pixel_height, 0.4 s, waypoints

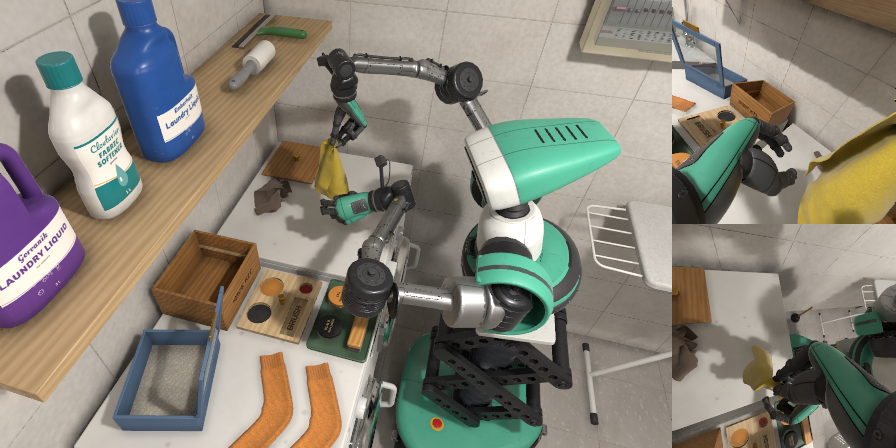R 1 693 1028, -43 87 -24, 76 49 41, 0, tips 15 38 126, 24 50 126, 7 49 127, -10 43 56, -22 42 51. L -14 847 956, -50 52 69, 81 0 59, 24, tips 15 -27 124, 24 -66 125, 6 -66 125, -10 -40 66, -22 -39 59. Base. Camera 1043, 0 70 71, 100 0 0

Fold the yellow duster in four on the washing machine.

R335140350t501520493i497491496m499491495r500500500l501499501 L329198196500500500501t500500500i500500500m500500500r500500500l501500499
